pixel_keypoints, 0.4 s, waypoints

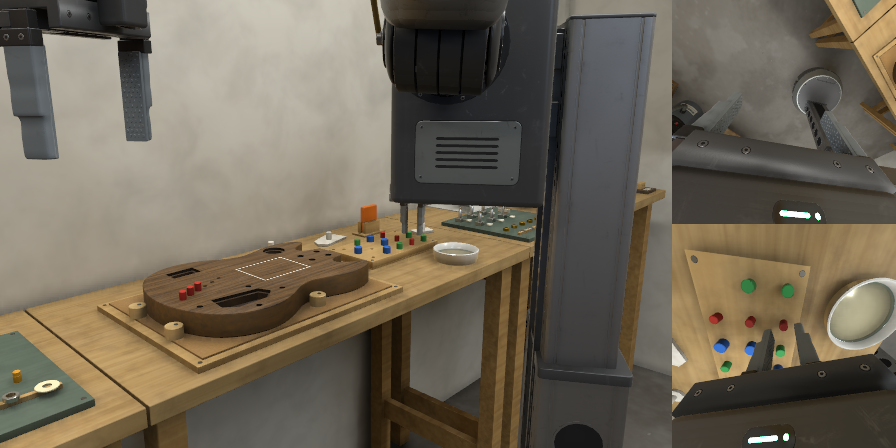R 197 13 1519, 1 97 24, 90 9 -42, 29. L -186 -70 455, 1 97 24, 23 -24 94, 110. Base. Camera 443, -1 -97 -24

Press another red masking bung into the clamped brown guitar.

R575452504 L242128501 B500500500
